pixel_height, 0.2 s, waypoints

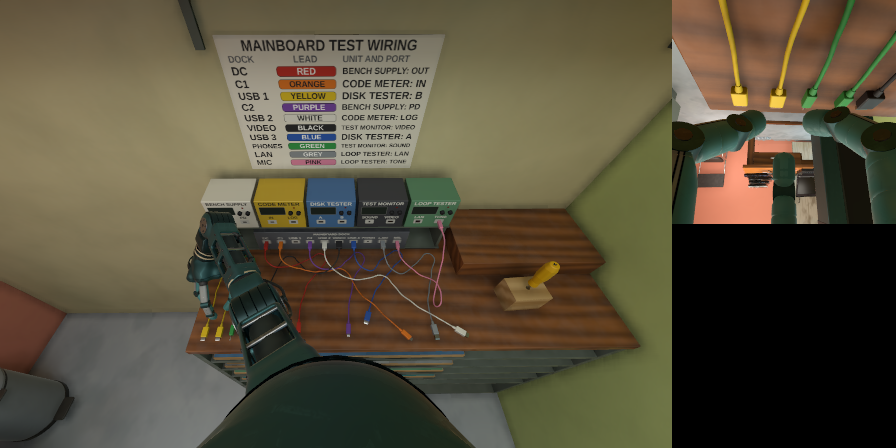R -323 699 285, 12 78 -62, 91 -33 -25, 33, tips 0 -25 153, 22 13 152, -22 12 152. Base. Head 0 50. Camera 763, 0 77 64, 100 0 0

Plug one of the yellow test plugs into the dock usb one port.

R214318053480517500499t500500500i500500499m500500500 B500500500 E499496
